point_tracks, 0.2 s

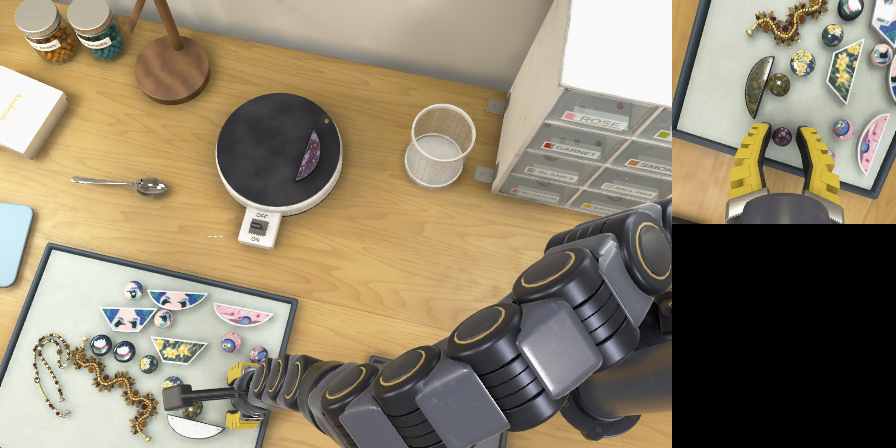R -121 215 816, -39 30 87, -1 -94 33, 30. Camera 865, 0 -31 -95
0: (266.5, 388.3, 0.711)
1: (236.2, 417.6, 0.807)
2: (237.9, 376.1, 0.824)

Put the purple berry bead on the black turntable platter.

0: (266.7, 388.5, 0.712)
1: (236.6, 416.0, 0.809)
2: (238.0, 378.2, 0.824)
